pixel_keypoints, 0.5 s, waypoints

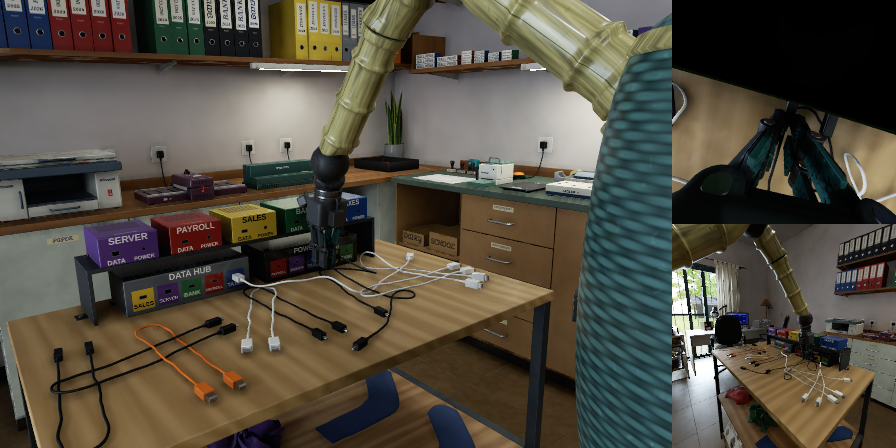R -29 79 1216, -7 94 34, 81 -15 57, 12. Base. Camera 398, -2 -97 -23

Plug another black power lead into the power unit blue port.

R488476507481548510488545504 B500500500
